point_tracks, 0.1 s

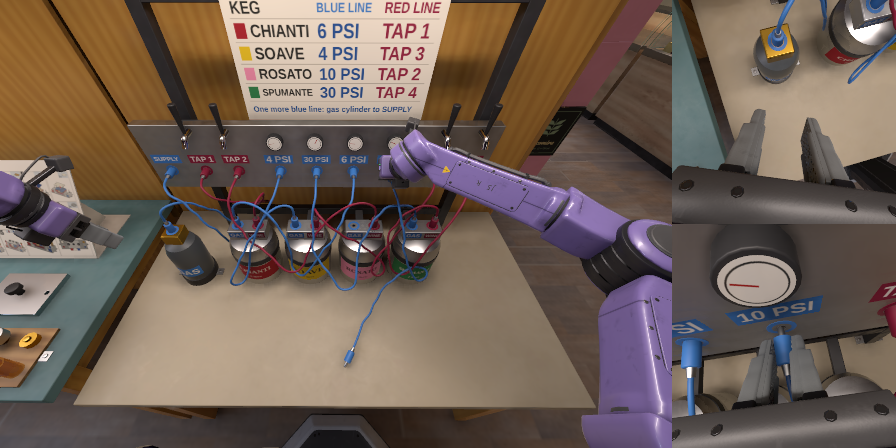R 147 -130 679, 0 -3 100, 100 0 0, 17. L -473 26 526, 15 40 90, 91 31 -29, 38. Base. Head 1 48. Camera 738, 0 -67 -74
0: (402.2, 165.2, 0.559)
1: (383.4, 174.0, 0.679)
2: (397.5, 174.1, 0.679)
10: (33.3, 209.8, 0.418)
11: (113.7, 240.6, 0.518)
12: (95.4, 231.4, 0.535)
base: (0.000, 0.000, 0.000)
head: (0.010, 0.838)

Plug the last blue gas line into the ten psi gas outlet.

0: (402.2, 164.2, 0.562)
1: (386.7, 173.1, 0.682)
2: (394.3, 173.2, 0.682)
10: (33.4, 209.7, 0.418)
11: (113.8, 240.5, 0.518)
12: (95.4, 231.2, 0.535)
